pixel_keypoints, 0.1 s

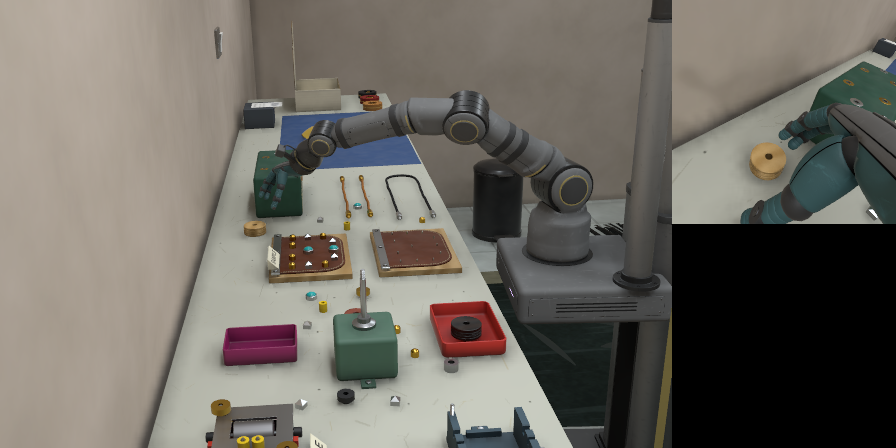R -155 -57 1824, -44 88 15, -34 -32 88, 71, tips 12 -3 104, 20 81 105, 5 81 105. Base. Camera 691, -4 -93 -35

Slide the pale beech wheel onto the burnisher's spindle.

R455392500438469501428454498t500500500i500500500m500500500 B507468500
